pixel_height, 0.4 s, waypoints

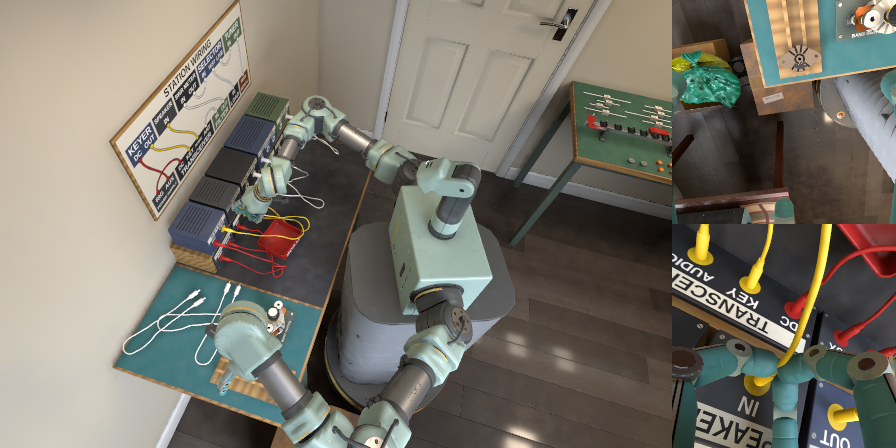R -239 1070 756, -47 87 14, -27 1 -96, 1, tips 0 -14 133, 3 2 132, -6 5 131. L -119 880 220, 0 100 0, -6 0 100, 142, tips 0 82 147, 71 -41 147, -71 -41 147. Base. Camera 1190, 4 83 56, 100 -5 0

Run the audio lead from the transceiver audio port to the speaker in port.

R241210123501501502521t500524479i473485468m525485471 L257367310 B500500500
